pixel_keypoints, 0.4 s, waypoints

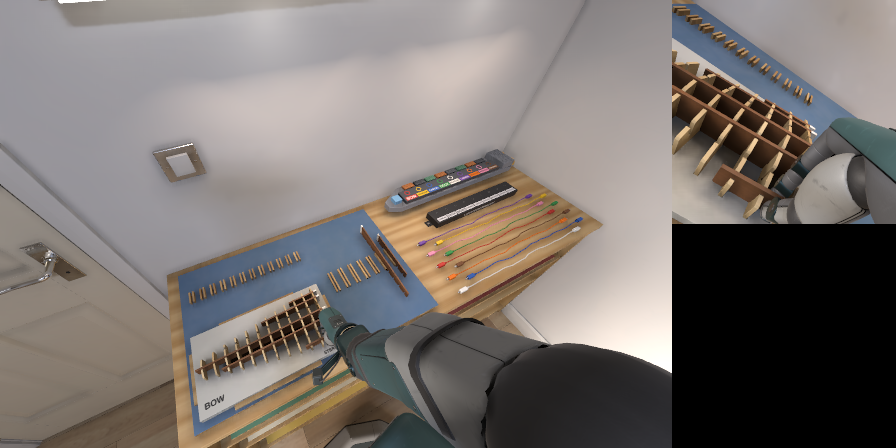R -24 286 665, -13 67 73, -33 -73 60, 0, tips 15 39 125, 17 53 126, 7 44 65. Base. Head 52 49. Camera 1562, 0 -66 -75

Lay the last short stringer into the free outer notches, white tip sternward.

R495638502491672502489660502t502509497i500493498m500500500 B500500500
